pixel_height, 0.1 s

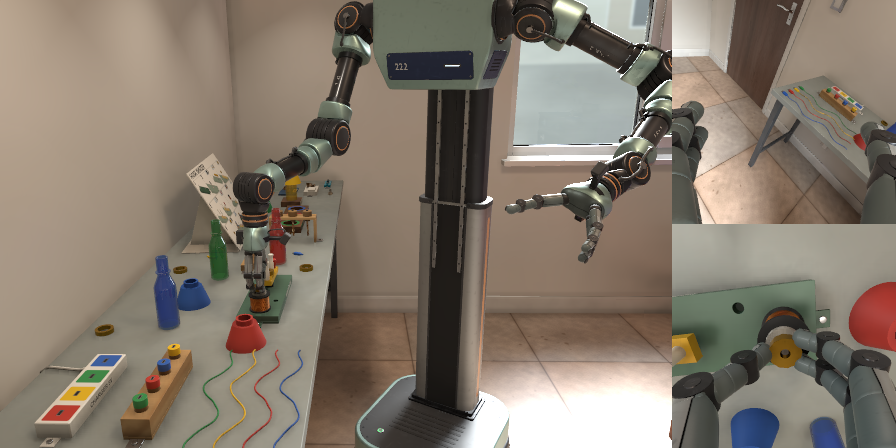R -194 494 1176, 0 100 -4, -11 -4 -99, 16, tips 0 -18 144, 12 15 146, -12 15 146. L 366 277 887, -79 29 -54, -61 -32 73, 126, tips 0 75 145, 12 -74 147, -12 -74 147. Base. Camera 577, -1 28 96, 100 2 0

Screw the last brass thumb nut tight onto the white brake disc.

R258283084500550500485t500522489i500481492m500481492 L548228300 B500500500
